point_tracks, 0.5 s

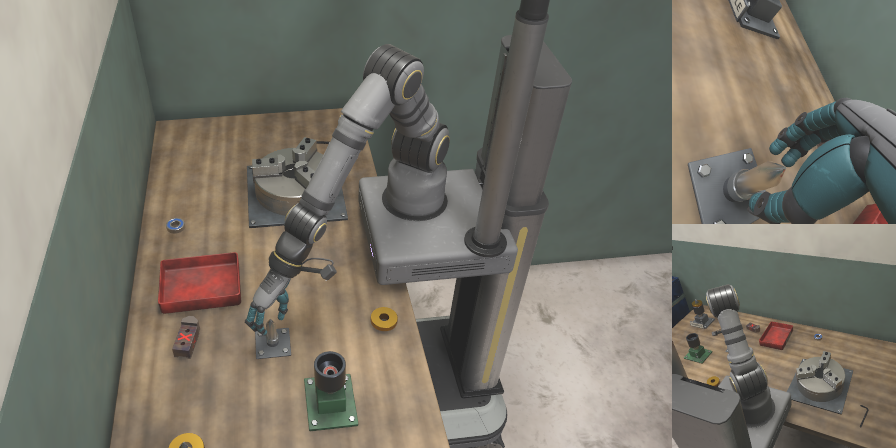R -127 191 1299, 1 74 67, -76 44 -48, 34, tips 12 16 105, 20 63 106, 5 62 105. Base. Camera 1085, 0 -74 -67
0: (265.5, 279.0, 1.218)
1: (281.1, 313.8, 1.312)
2: (258.9, 328.1, 1.286)
3: (0.012, 0.016, 0.105)
4: (0.020, 0.063, 0.106)
5: (0.005, 0.062, 0.105)
base: (0.000, 0.000, 0.000)

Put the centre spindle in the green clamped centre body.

0: (265.7, 282.1, 1.224)
1: (280.7, 316.9, 1.317)
2: (259.5, 330.5, 1.292)
3: (0.012, 0.019, 0.105)
4: (0.020, 0.060, 0.106)
5: (0.005, 0.060, 0.105)
base: (0.000, 0.000, -0.001)
